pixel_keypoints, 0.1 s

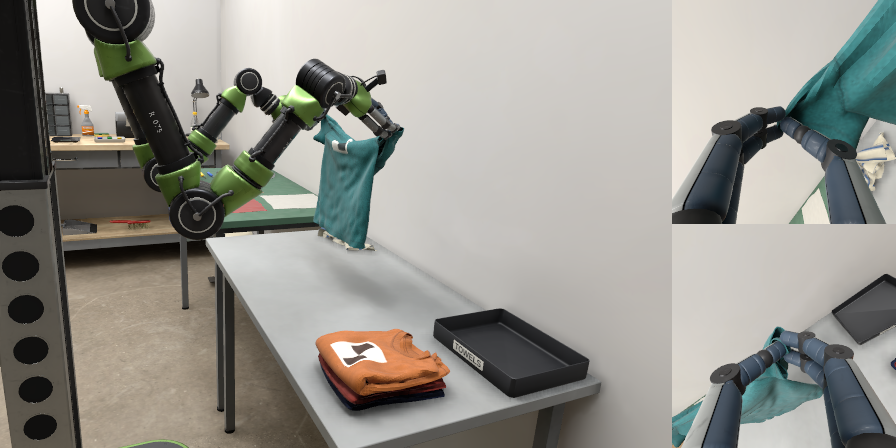R 125 -220 1162, 71 46 53, 6 71 -70, 0, tips 0 -6 143, 12 5 145, -12 6 145. L -45 -328 1527, 91 0 42, -1 100 2, 0, tips 0 5 143, 12 -7 145, -12 -7 145. Base. Camera 1372, 5 -96 -27

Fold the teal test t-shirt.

R542313522576353521578361521t500509496i500493497m500491496 L466332518503342518503333517t500491496i500508497m500508497 B500500500
